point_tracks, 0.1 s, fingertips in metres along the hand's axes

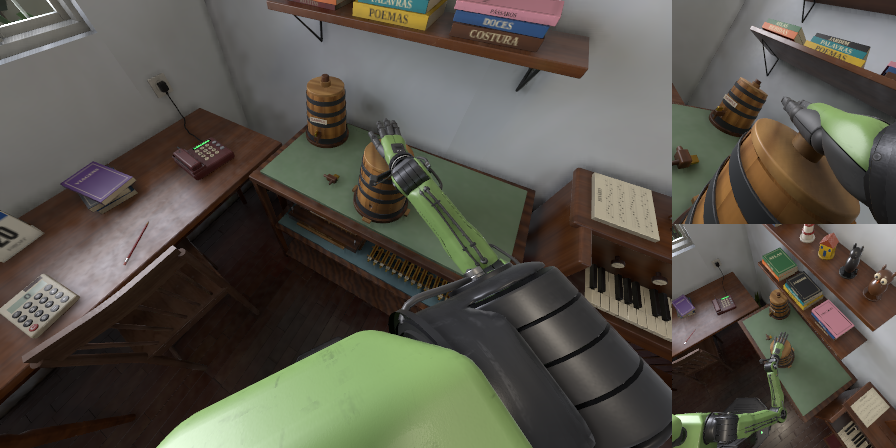R 145 -210 728, -4 1 100, -4 -100 0, 30, tips 56 104 74, 27 143 97, 4 153 102, -18 145 97. Base. Camera 1484, 0 -55 -84
0: (392.2, 142.8, 0.608)
1: (381.5, 164.1, 0.728)
2: (380.8, 148.3, 0.728)
3 thumb: (0.056, 0.104, 0.074)
4 index: (0.027, 0.143, 0.097)
5 middle: (0.004, 0.153, 0.102)
6 ring: (-0.018, 0.145, 0.097)
base: (0.000, 0.000, 0.000)

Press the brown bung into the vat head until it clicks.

0: (394.8, 140.7, 0.616)
1: (383.9, 161.8, 0.736)
2: (383.3, 146.1, 0.736)
4 index: (0.027, 0.144, 0.096)
